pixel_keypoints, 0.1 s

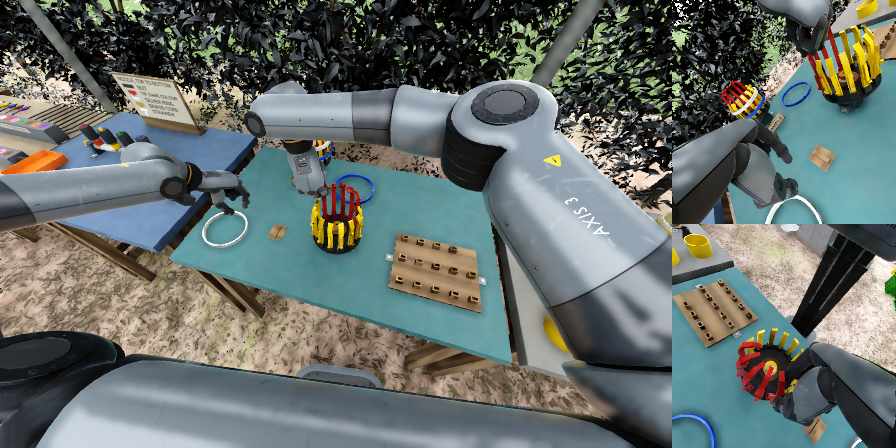R -36 -96 600, 18 17 97, 8 98 -19, 0, tips 17 37 123, 24 53 124, 6 45 64, -14 43 56. L -278 -49 627, 0 61 79, -64 61 -47, 10, tips 17 -27 124, 25 -65 125, 6 -44 75, -13 -40 66. Base. Camera 621, 0 -61 -79

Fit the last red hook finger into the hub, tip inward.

R472417499485440499486451499t500499500i500499500m500499501r500500500 L383422500397476503404469497t500494499i499506498m500500498r500500499 B500500500
